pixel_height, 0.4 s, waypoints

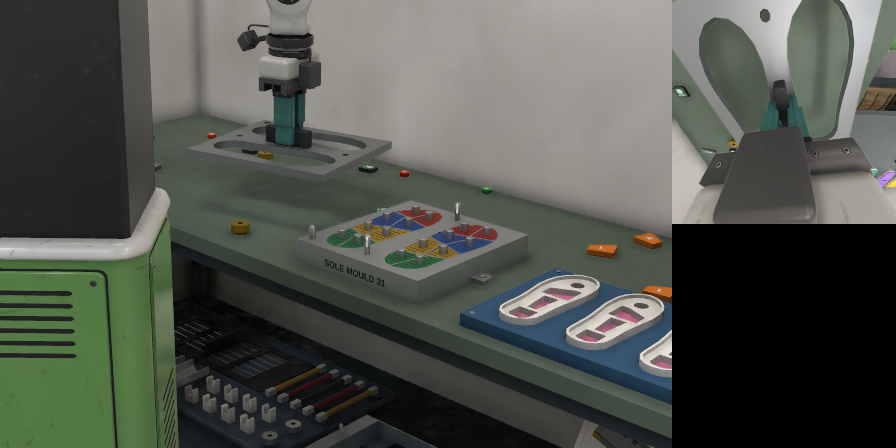R -65 418 1601, -1 100 1, -50 0 -87, 15. Base. Camera 531, 0 33 94, 100 -1 0

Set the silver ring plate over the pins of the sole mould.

R331143121500444499485 B500500500
